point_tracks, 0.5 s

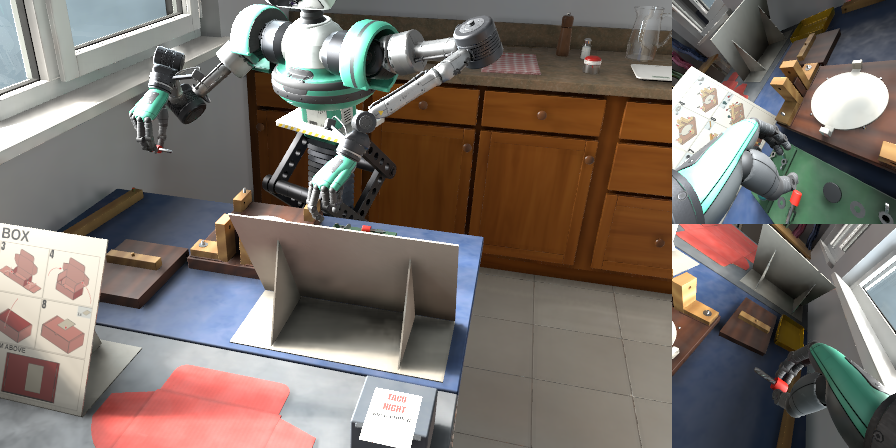R -456 -200 1623, 0 89 47, -44 42 -79, 14, tips 15 33 124, 24 63 125, 7 62 125, -10 42 56, -22 42 51. L -21 -31 1499, 3 87 50, 77 -34 54, 35, tips 15 -22 124, 24 -71 125, 6 -72 126, -10 -40 66, -21 -39 60. Base. Camera 1542, 0 -89 -46
0: (149.3, 98.4, 1.568)
1: (159.9, 142.4, 1.637)
2: (151.0, 146.6, 1.610)
3: (0.015, 0.033, 0.124)
4: (0.024, 0.063, 0.125)
5: (0.007, 0.062, 0.125)
6: (-0.010, 0.042, 0.056)
7: (-0.022, 0.042, 0.051)
10: (324.1, 163.3, 1.440)
11: (335.2, 206.2, 1.514)
12: (317.1, 213.8, 1.484)
13: (0.015, -0.022, 0.124)
14: (0.024, -0.071, 0.125)
15: (0.006, -0.072, 0.126)
16: (-0.010, -0.040, 0.066)
17: (-0.021, -0.039, 0.060)
base: (0.000, 0.000, 0.000)

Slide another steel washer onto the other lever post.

0: (150.1, 98.1, 1.568)
1: (158.5, 143.0, 1.632)
2: (153.3, 145.5, 1.616)
3: (0.017, 0.051, 0.119)
4: (0.023, 0.055, 0.122)
5: (0.006, 0.053, 0.121)
6: (-0.010, 0.042, 0.057)
10: (324.7, 163.0, 1.440)
11: (335.6, 206.0, 1.514)
12: (317.6, 213.6, 1.485)
16: (-0.010, -0.040, 0.065)
base: (0.032, -0.020, -0.118)
